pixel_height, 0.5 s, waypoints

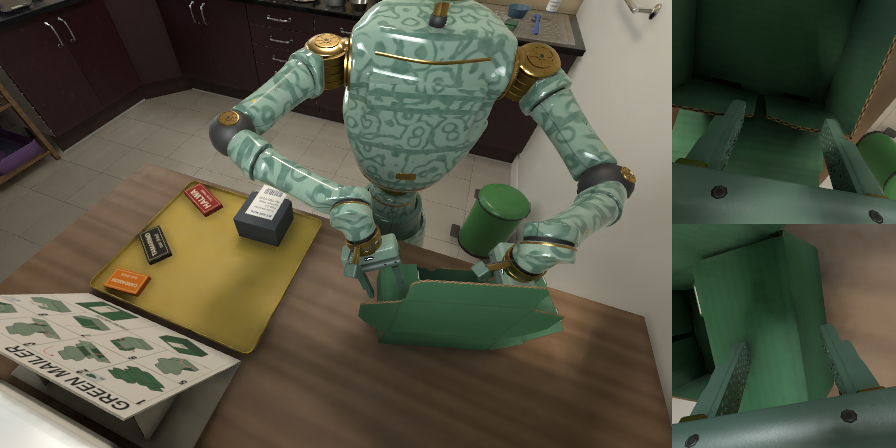R 119 611 327, 40 86 -31, -91 42 0, 59. L 343 619 322, -6 100 8, 5 -8 100, 63. Base. Camera 702, 1 77 64, 100 -2 0

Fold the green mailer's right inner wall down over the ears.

R383304044486510548501 L487294077501500500501 B500500500
